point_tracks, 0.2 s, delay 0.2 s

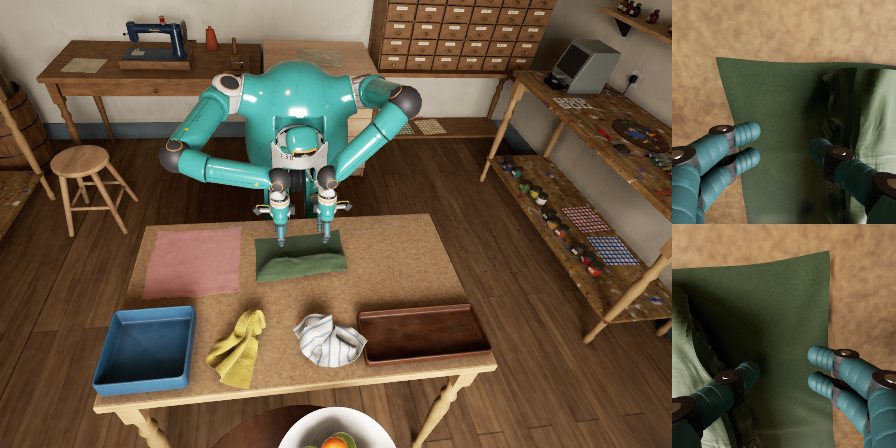R -181 41 1307, -7 72 69, -12 -69 71, 38, tips 0 -28 145, 12 27 147, -12 27 147. L -40 31 1333, -8 72 69, 14 69 -71, 38, tips 0 28 146, 12 -27 147, -12 -27 147. Base. Camera 1000, 7 -72 -69
0: (279.1, 208.4, 1.224)
1: (280.4, 241.7, 1.287)
2: (280.0, 229.3, 1.327)
3: (0.000, -0.028, 0.145)
4: (0.012, 0.027, 0.147)
5: (-0.012, 0.027, 0.147)
10: (325.5, 205.4, 1.250)
11: (324.1, 238.3, 1.313)
12: (322.1, 226.2, 1.353)
13: (0.000, 0.028, 0.146)
14: (0.012, -0.027, 0.147)
15: (-0.012, -0.027, 0.147)
base: (0.000, 0.000, 0.000)

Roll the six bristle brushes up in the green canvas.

0: (272.6, 203.6, 1.250)
1: (274.2, 237.5, 1.310)
2: (273.9, 223.3, 1.357)
3: (0.000, -0.033, 0.145)
4: (0.012, 0.032, 0.147)
5: (-0.012, 0.031, 0.147)
10: (327.2, 199.5, 1.282)
11: (325.9, 232.9, 1.341)
12: (323.6, 219.3, 1.389)
13: (0.000, 0.033, 0.146)
14: (0.012, -0.032, 0.147)
15: (-0.012, -0.032, 0.147)
